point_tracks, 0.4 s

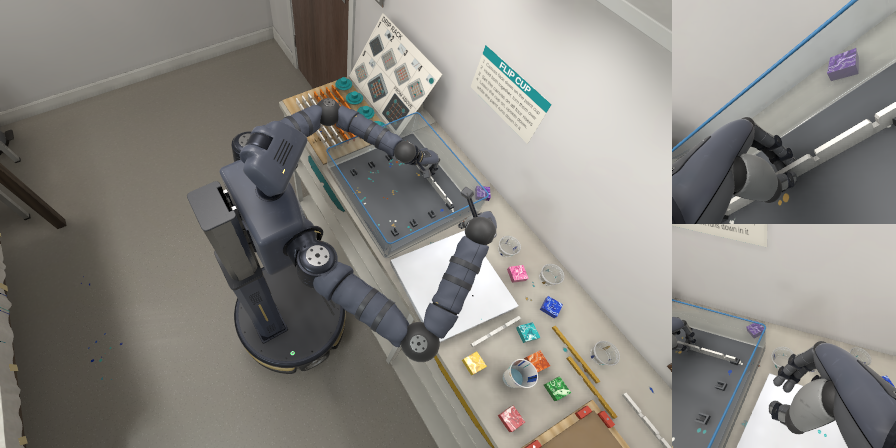R 394 -1 1218, -28 13 95, 91 -28 30, 18, tips 15 30 124, 23 63 126, 6 63 126, -10 40 66, -21 39 60. L 351 -193 1544, 10 46 88, -86 49 -15, 2, tips 16 -38 124, 24 -54 126, 7 -55 125, -10 -43 56, -22 -42 51. Base. Camera 1274, 0 -50 -87
0: (491.3, 217.1, 1.103)
1: (460.5, 224.4, 1.212)
2: (470.7, 220.9, 1.223)
3: (0.015, 0.030, 0.124)
4: (0.023, 0.063, 0.126)
5: (0.006, 0.063, 0.126)
6: (-0.010, 0.040, 0.066)
7: (-0.021, 0.039, 0.060)
10: (430.0, 153.3, 1.438)
11: (424.4, 173.8, 1.542)
12: (429.1, 171.2, 1.545)
13: (0.016, -0.038, 0.124)
14: (0.024, -0.054, 0.126)
15: (0.007, -0.055, 0.125)
16: (-0.010, -0.043, 0.056)
17: (-0.022, -0.042, 0.051)
base: (0.000, 0.000, 0.000)

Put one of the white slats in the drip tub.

0: (491.2, 217.0, 1.103)
1: (460.3, 224.4, 1.212)
2: (470.6, 220.8, 1.223)
6: (-0.010, 0.040, 0.067)
10: (430.2, 152.6, 1.435)
11: (424.2, 173.4, 1.539)
12: (429.7, 170.4, 1.543)
13: (0.015, -0.036, 0.124)
14: (0.024, -0.056, 0.126)
15: (0.006, -0.057, 0.125)
16: (-0.011, -0.042, 0.056)
